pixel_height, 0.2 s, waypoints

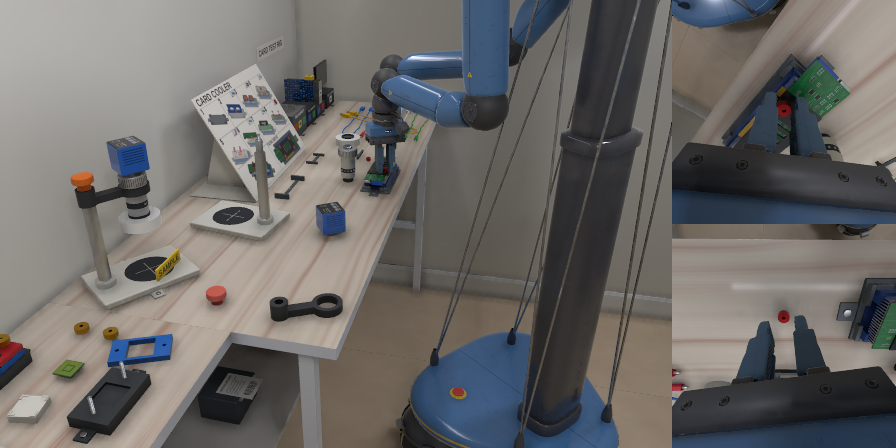R 155 594 1700, 1 100 0, -8 0 -100, 24. L 118 584 1480, 0 100 0, -97 0 -25, 18. Base. Camera 646, -1 45 89, 100 2 0

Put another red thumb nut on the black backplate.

R391142052 L384166062500446500500 B500500500
